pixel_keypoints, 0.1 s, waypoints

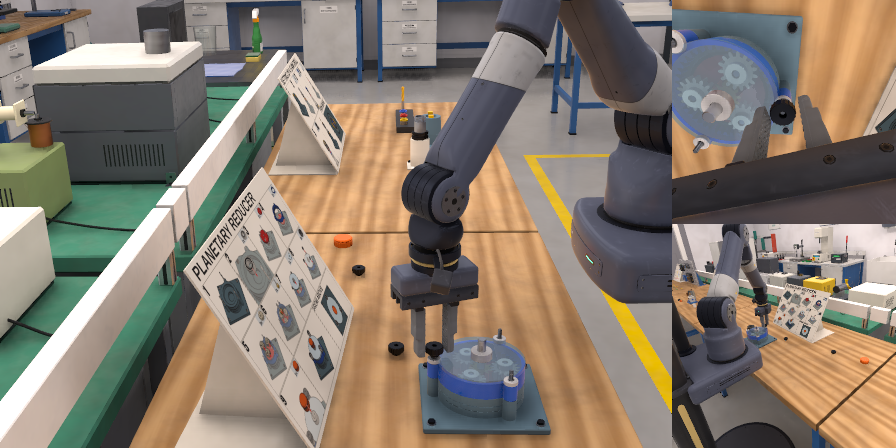R 137 169 1122, 3 93 36, -96 13 -25, 32. Base. Camera 655, -3 -93 -36

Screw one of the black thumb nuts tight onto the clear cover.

R597562500605667512588690488 B500499500
